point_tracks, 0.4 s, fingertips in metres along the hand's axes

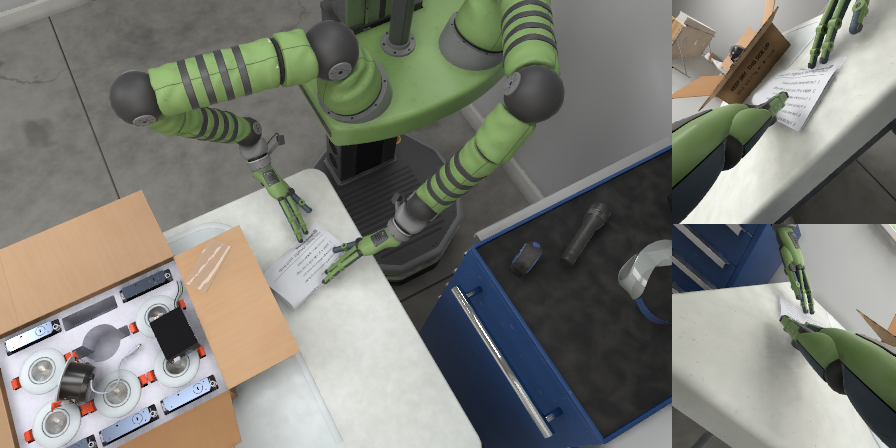R -157 -34 1493, 1 63 77, 55 64 -53, 31, tips 63 122 84, 28 162 112, 3 174 118. L 88 117 1393, -6 65 76, 93 -24 27, 25, tips 63 -122 85, 28 -154 122, 4 -170 124. Camera 2061, 0 -42 -91
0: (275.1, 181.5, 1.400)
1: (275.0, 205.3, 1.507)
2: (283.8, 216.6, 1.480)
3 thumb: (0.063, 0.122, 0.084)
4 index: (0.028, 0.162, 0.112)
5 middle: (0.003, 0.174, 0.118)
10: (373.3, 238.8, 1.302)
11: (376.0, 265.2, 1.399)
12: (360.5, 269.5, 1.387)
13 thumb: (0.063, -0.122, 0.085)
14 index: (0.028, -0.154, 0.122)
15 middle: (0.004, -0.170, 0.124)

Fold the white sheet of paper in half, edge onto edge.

0: (275.4, 183.0, 1.402)
1: (275.7, 207.1, 1.506)
2: (281.9, 215.3, 1.488)
4 index: (0.027, 0.159, 0.115)
5 middle: (0.006, 0.165, 0.128)
10: (356.9, 264.3, 1.260)
11: (360.8, 290.3, 1.357)
12: (341.5, 292.4, 1.347)
14 index: (0.027, -0.162, 0.113)
15 middle: (0.004, -0.174, 0.119)
